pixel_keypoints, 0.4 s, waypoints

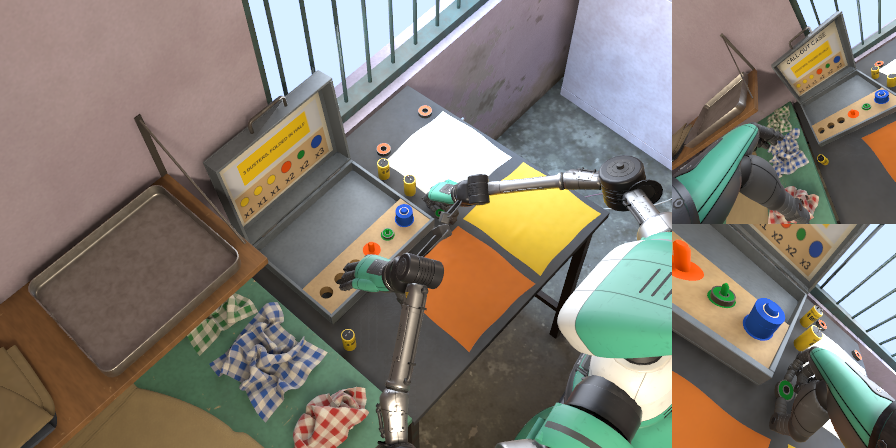R 276 -23 2087, 10 55 83, -71 -55 45, 14, tips 17 26 107, 17 66 108, 6 43 68, -10 40 60, -21 39 54. L 85 128 1537, 10 55 83, 80 45 -39, 96, tips 15 12 123, 21 -106 124, 4 -106 125, -13 -107 122, -28 -104 102. Base. Camera 1751, -10 -55 -83

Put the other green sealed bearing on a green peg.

R603440493605483495600477492t500503498i501495498m500500497r500501497l500501498 L539549500
